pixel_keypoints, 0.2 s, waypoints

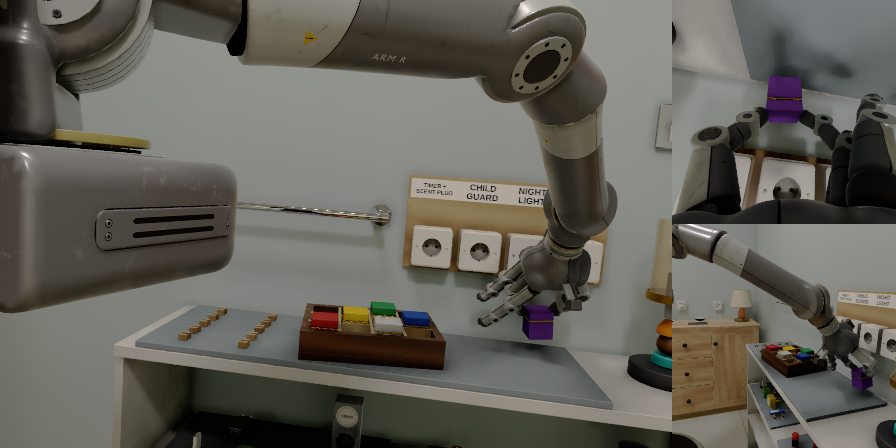R 389 159 1013, 5 68 73, -100 1 7, 40, tips 0 -33 175, 30 107 171, 0 30 178, -30 99 176. Camera 323, 7 -99 -9

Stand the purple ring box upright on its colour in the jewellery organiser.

R712543485709599491686600490t500514496i500502499m500480493r500509495
